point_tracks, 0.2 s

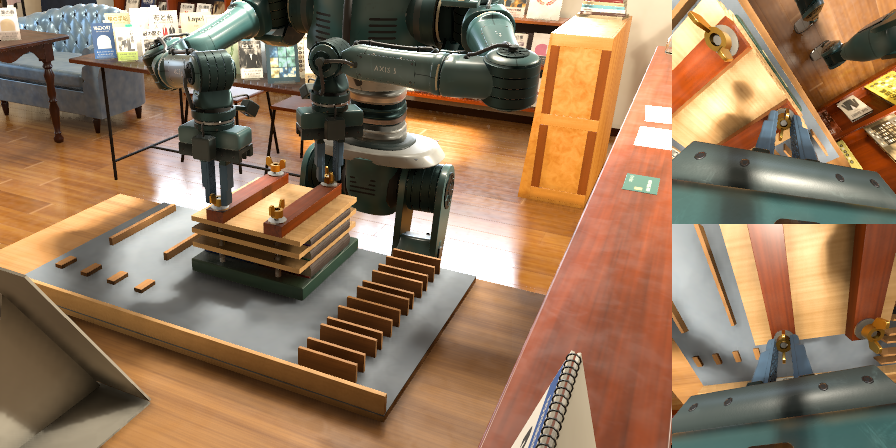R -195 -46 1153, -1 91 41, 93 17 -33, 18. L -13 -92 1259, -2 91 42, 96 -9 25, 19. Base. Camera 603, 2 -91 -42
0: (213.6, 125.6, 1.103)
1: (207.7, 193.7, 1.160)
2: (227.9, 197.3, 1.147)
10: (328.9, 108.0, 1.209)
11: (337.9, 171.7, 1.264)
12: (317.2, 173.3, 1.254)
base: (0.000, 0.000, 0.000)

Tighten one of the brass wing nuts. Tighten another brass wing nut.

0: (213.5, 125.4, 1.104)
1: (214.6, 193.4, 1.161)
2: (220.6, 197.1, 1.147)
10: (329.1, 107.9, 1.209)
11: (333.2, 173.2, 1.257)
12: (322.5, 172.0, 1.261)
